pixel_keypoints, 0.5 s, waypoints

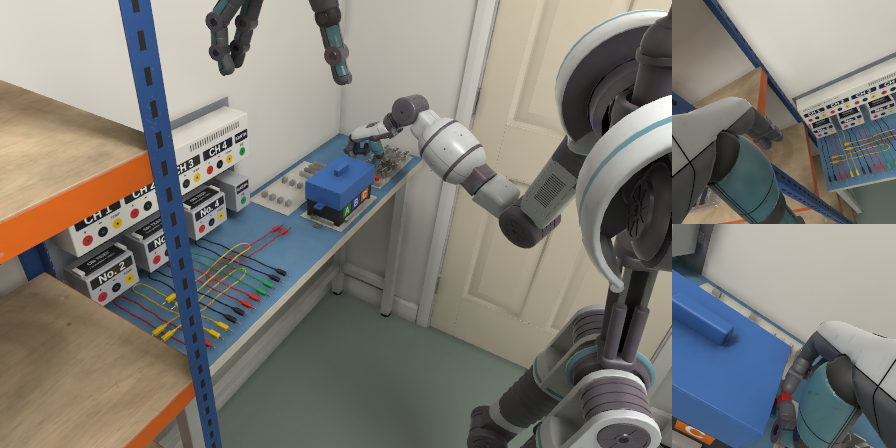R 79 -184 1582, -10 79 61, -85 -39 36, 2, tips 23 41 133, 27 70 135, 9 56 79. L -62 -197 617, -4 81 58, 96 19 -20, 119, tips 21 14 152, 30 -130 154, 6 -130 154. Base. Camera 1651, 4 -81 -58

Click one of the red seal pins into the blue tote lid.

R528367502525419503521416501t502508497i501493497m500499501 L447117500t500500500m500500500 B500500500
